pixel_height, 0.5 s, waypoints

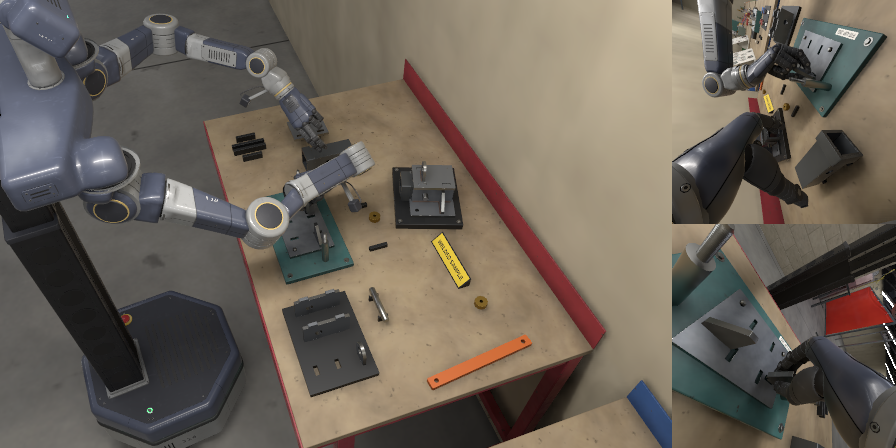R -83 1145 1050, -14 91 38, -96 -2 -29, 3, tips 15 37 125, 24 55 126, 6 56 125, -10 43 56, -22 42 51. L -63 1063 1242, 53 83 18, -33 0 94, 96, tips 16 12 123, 24 -106 124, 6 -107 125, -10 -40 66, -21 -39 60. Base. Camera 1197, 0 76 65, 100 0 0

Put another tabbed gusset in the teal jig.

R304205045500501501497t503519493i497489495m500492496r500500500l500500500 L313132134t500500500i499500501m500501500r500500500l500500500 B500500500
